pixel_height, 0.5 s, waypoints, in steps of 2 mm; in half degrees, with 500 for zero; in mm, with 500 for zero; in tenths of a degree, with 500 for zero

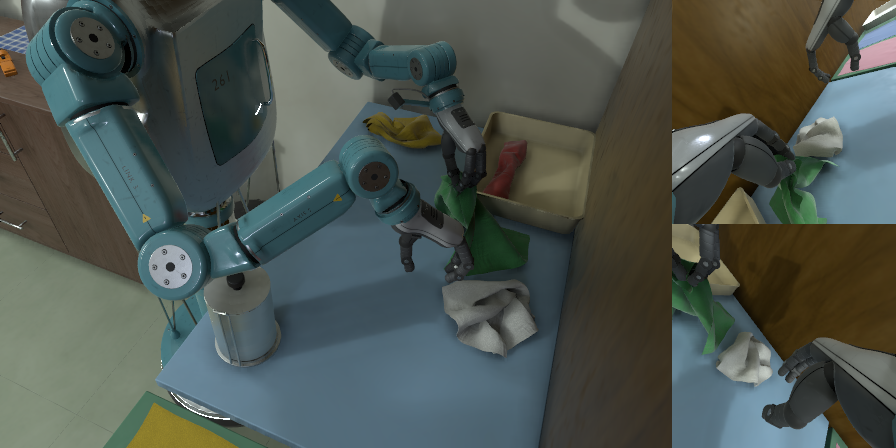R 146 610 531, 0 100 0, 99 0 -16, 47, tips 15 16 124, 21 78 125, 4 78 125. L 227 616 745, 2 98 -21, -59 18 79, 0, tips 17 -45 122, 21 -57 125, 4 -54 123. Base. Camera 1582, 0 70 72, 100 0 0

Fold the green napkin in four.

R429266486500500500501t500500500i500500500m500500500 L462131530480486505500t502482492i499516493m500504498 B500500500
